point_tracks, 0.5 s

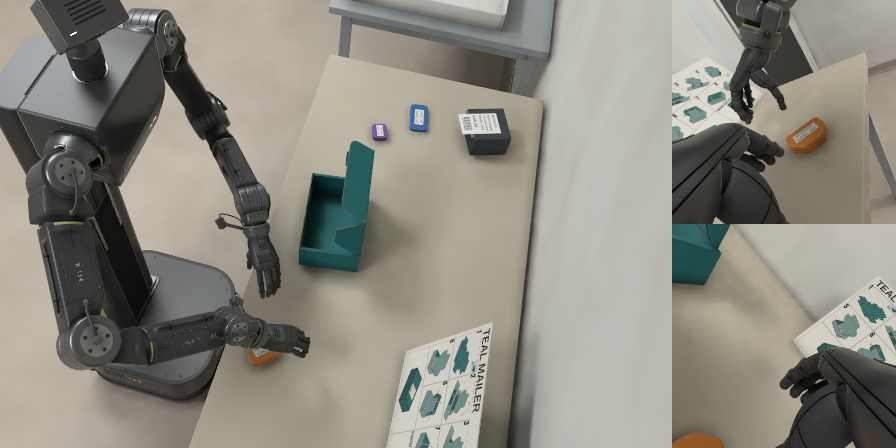R -114 279 1578, 6 52 85, 99 -14 1, 62, tips 12 2 105, 18 77 105, 3 77 105, -10 77 102, -23 75 92. L -193 137 1670, -14 72 68, -45 -66 61, 81, tips 13 9 103, 18 -88 104, 4 -89 105, -11 -89 102, -23 -86 87. Base. Camera 2373, 6 -54 -84
0: (278.9, 323.3, 1.476)
1: (268.2, 346.5, 1.578)
2: (303.3, 341.5, 1.579)
3: (0.012, 0.002, 0.105)
4: (0.018, 0.077, 0.105)
5: (0.003, 0.077, 0.105)
6: (-0.010, 0.077, 0.102)
7: (-0.023, 0.075, 0.092)
10: (259.2, 244.4, 1.589)
11: (248.3, 264.6, 1.700)
12: (263.9, 293.7, 1.639)
13: (0.013, 0.009, 0.103)
14: (0.018, -0.088, 0.104)
15: (0.004, -0.089, 0.105)
16: (-0.011, -0.089, 0.102)
17: (-0.023, -0.086, 0.087)
base: (0.000, 0.000, 0.000)

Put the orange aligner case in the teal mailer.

0: (279.0, 323.4, 1.476)
1: (268.3, 346.6, 1.578)
2: (303.4, 341.6, 1.579)
3: (0.013, 0.002, 0.104)
4: (0.018, 0.076, 0.105)
7: (-0.023, 0.078, 0.090)
10: (259.3, 244.4, 1.589)
11: (248.5, 264.6, 1.701)
12: (264.0, 293.7, 1.639)
13: (0.013, 0.009, 0.104)
17: (-0.024, -0.088, 0.086)
base: (0.016, -0.079, 0.032)
